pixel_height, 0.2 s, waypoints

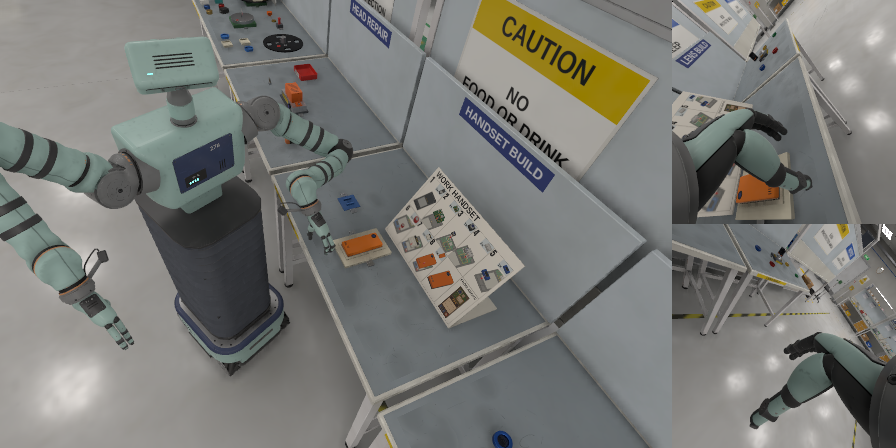R -435 833 377, 0 100 0, 74 0 -68, 81, tips 13 -10 103, 18 89 104, 3 90 105. L 19 931 724, 0 100 0, -72 0 69, 63, tips 13 -2 105, 18 -77 105, 4 -78 105. Base. Camera 1041, 6 75 66, 100 -8 0

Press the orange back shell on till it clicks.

R116327208 L315244112500498500501t500500500i500500500m500500501 B500500500
